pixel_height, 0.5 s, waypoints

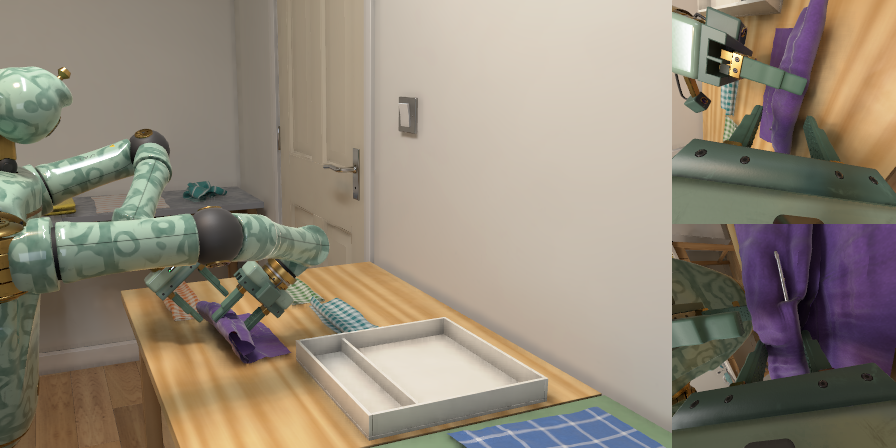R -209 473 1284, -71 68 -20, 63 73 27, 46. L -249 441 1318, 63 76 16, -70 65 -30, 58. Base. Camera 521, 0 21 98, 100 1 0

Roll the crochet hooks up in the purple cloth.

R227323049500500500495 L224317048500500500500 B500500500
